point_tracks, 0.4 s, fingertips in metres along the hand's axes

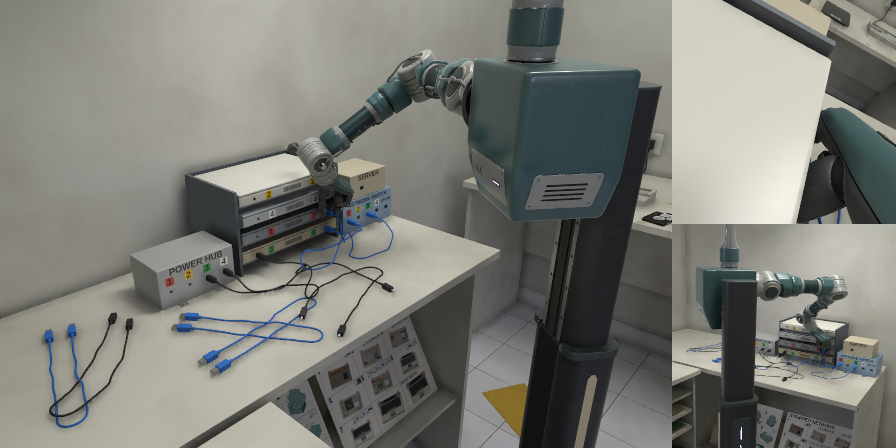R -19 -37 1495, -16 84 52, 71 -26 65, 25, tips 14 27 125, 24 68 125, 6 67 125, -10 40 65, -22 39 58. Base. Camera 639, -1 -92 -38
0: (335.3, 171.3, 1.432)
1: (322.3, 211.7, 1.480)
2: (334.0, 207.7, 1.509)
3 thumb: (0.014, 0.027, 0.125)
4 index: (0.024, 0.068, 0.125)
5 middle: (0.006, 0.067, 0.125)
6 ring: (-0.010, 0.040, 0.065)
7 little: (-0.022, 0.039, 0.058)
base: (0.000, 0.000, 0.000)

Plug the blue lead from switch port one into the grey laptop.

0: (340.6, 171.7, 1.391)
1: (327.1, 213.3, 1.438)
2: (338.8, 209.1, 1.468)
3 thumb: (0.015, 0.027, 0.125)
4 index: (0.024, 0.069, 0.125)
6 ring: (-0.010, 0.040, 0.066)
7 little: (-0.021, 0.039, 0.058)
